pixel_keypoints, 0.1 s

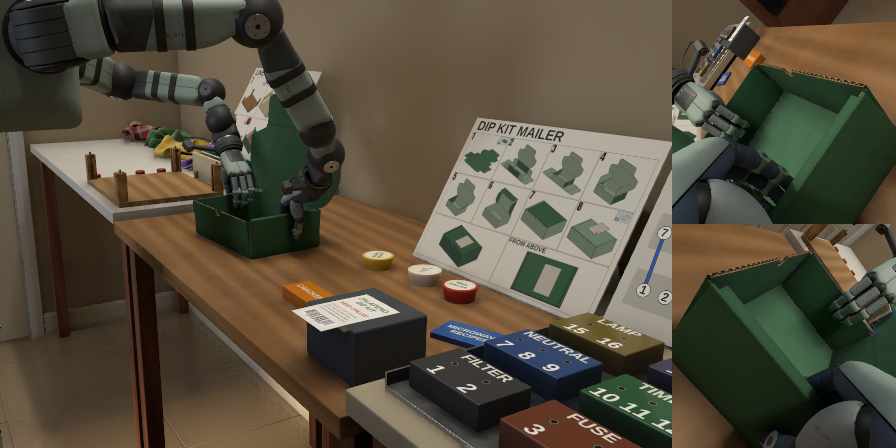R -83 24 1380, 0 97 25, -57 -21 80, 4, tips 13 37 102, 18 53 104, 4 54 103, -10 54 101. L -229 -50 1554, 1 98 22, -48 -18 86, 30, tips 13 -18 104, 18 -61 105, 4 -61 105, -11 -61 102. Base. Camera 1198, 0 -97 -25

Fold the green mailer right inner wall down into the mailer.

R457431501460520502456517499t501519490i499488496m500493497r500496498 L395359486394438484401441487t500497500i500501500m500500500r500500500 B500500500
